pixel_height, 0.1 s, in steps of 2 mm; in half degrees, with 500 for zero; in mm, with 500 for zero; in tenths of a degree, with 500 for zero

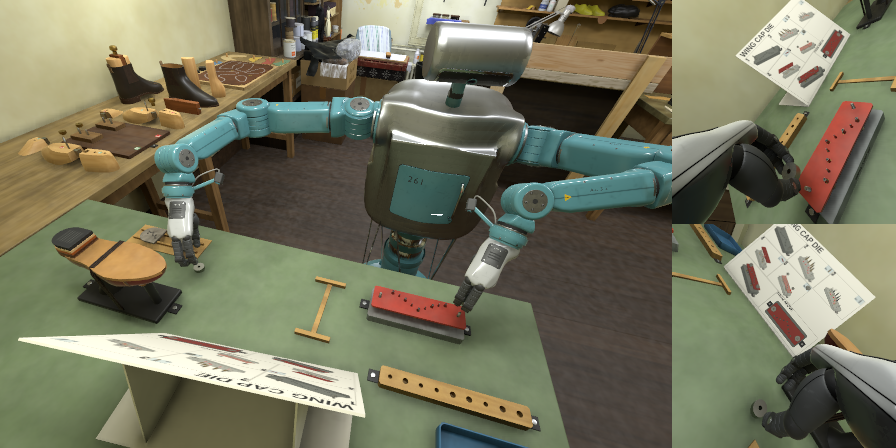R -318 557 504, 0 100 0, 9 0 -100, 42, tips 15 19 124, 24 75 126, 6 76 125. L 298 511 366, 0 100 0, 57 0 82, 17, tips 15 -32 124, 23 -66 125, 6 -62 125. Base. Camera 1478, 4 66 75, 100 -6 0

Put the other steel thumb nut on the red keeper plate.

R196258446500500500501t500500500i500500500m500500500 L464296483500500500485t502490497i499507498m500503499 B500500500
